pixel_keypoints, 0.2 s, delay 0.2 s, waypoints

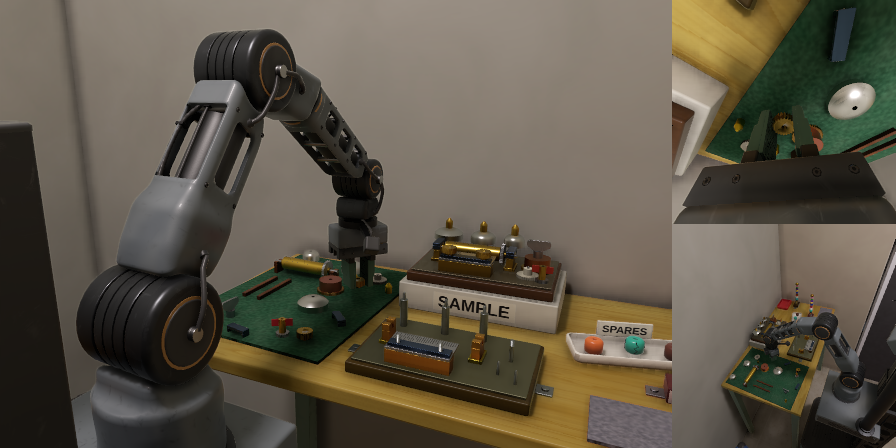R 40 101 999, 1 97 26, -93 10 -35, 22. Base. Camera 1261, -1 -97 -25

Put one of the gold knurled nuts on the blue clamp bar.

R530458422535557428522563420 B500500499
